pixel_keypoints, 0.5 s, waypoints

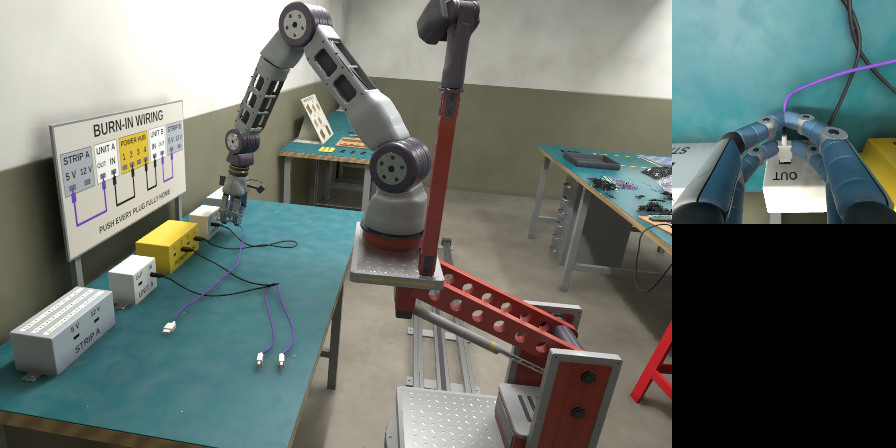R -323 -14 1518, -20 91 36, -16 33 -93, 0, tips 19 -4 146, 18 5 147, -18 14 145, -18 -13 145. Base. Camera 570, 6 -94 -34

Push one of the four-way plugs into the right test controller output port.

R398437501t500529480i500458467m500462475r500539474 B500500500
